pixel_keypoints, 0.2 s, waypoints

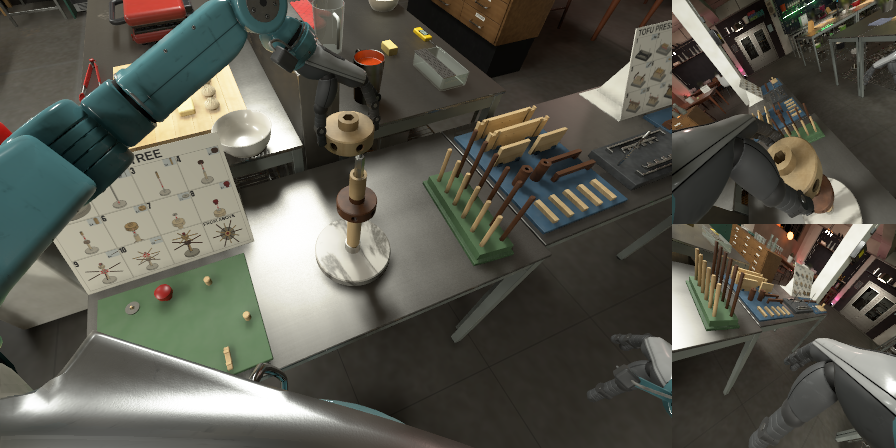R 447 234 538, -12 48 87, 71 -57 41, 96, tips 15 -12 123, 21 106 124, 4 106 125. L 20 -158 551, 11 75 65, -89 36 -27, 81, tips 15 1 125, 21 -95 126, 4 -95 125. Base. Camera 768, 0 -59 -81

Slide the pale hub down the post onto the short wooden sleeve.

R845698500756753500782674500t500500500 L520244519501367526546349511t501479501i499512502m501508499 B500500500
